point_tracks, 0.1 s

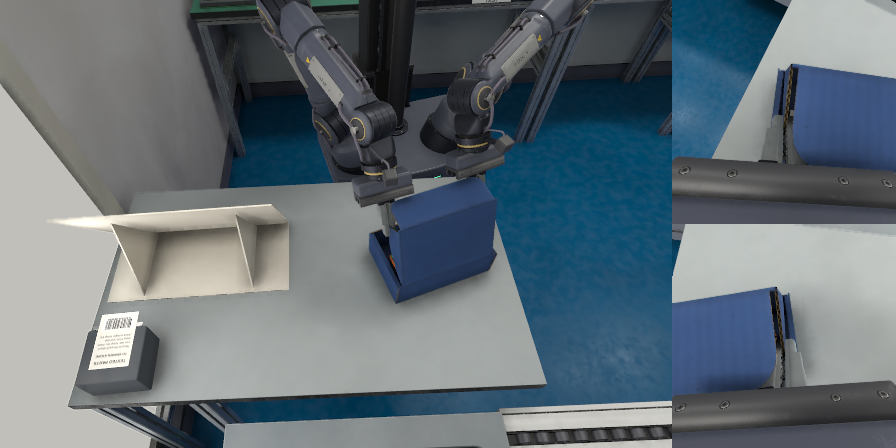R 110 10 892, 19 88 43, -96 26 -13, 2. L 305 -50 929, 20 87 44, -92 32 -21, 2. Base. Camera 891, -4 -59 -81
0: (379.8, 174.0, 0.841)
1: (393.1, 226.5, 0.894)
2: (383.1, 229.3, 0.891)
10: (472.7, 146.9, 0.876)
11: (471.9, 201.4, 0.927)
12: (480.6, 198.2, 0.932)
base: (0.000, 0.000, 0.000)

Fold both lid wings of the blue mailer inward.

0: (375.9, 173.4, 0.864)
1: (391.2, 226.4, 0.907)
2: (380.8, 229.3, 0.904)
10: (466.0, 147.0, 0.900)
11: (468.4, 201.7, 0.940)
12: (477.5, 198.4, 0.945)
